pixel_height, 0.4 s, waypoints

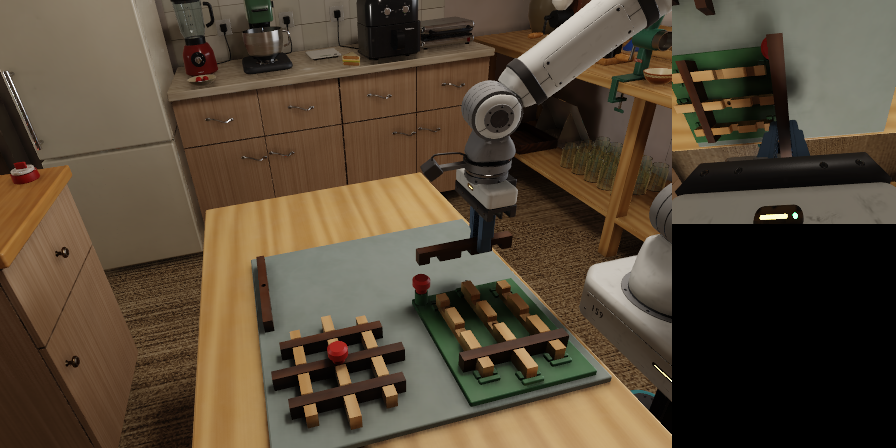R 204 436 648, 0 100 1, -21 -1 98, 15. Base. Camera 554, -4 51 86, 100 9 0

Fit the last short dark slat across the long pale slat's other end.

R495275084499500500485 B500500500
